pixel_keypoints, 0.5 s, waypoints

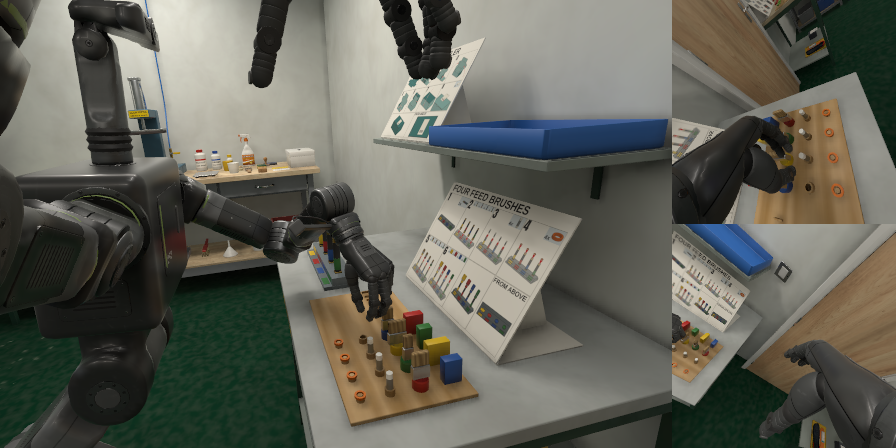R 6 -114 264, 7 96 28, 98 -13 18, 96, tips 15 -12 123, 21 106 124, 4 106 125, -13 107 122, -28 104 102. L 59 165 712, 6 96 29, -63 -18 75, 19, tips 15 -30 124, 24 -64 125, 6 -64 126, -9 -40 66, -22 -39 59. Base. Camera 462, -7 -96 -28

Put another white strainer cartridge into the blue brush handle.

R494073502 L529559485526642482538651487t500500500r500499500l500500499 B500500500
